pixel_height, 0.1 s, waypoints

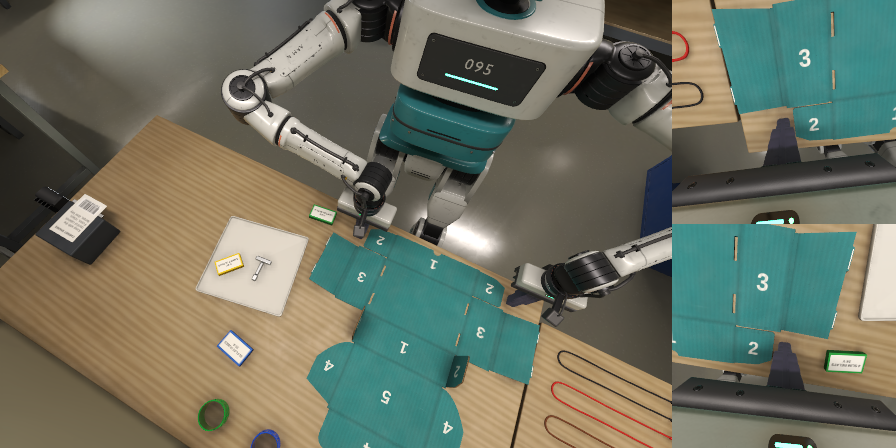R 91 789 342, 0 100 0, -90 0 43, 0. L 470 790 162, 1 100 0, -90 0 43, 0. Base. Camera 809, 3 91 42, 100 -3 0

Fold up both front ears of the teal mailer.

R360233013500500500501 L510300013499500500500 B500500500
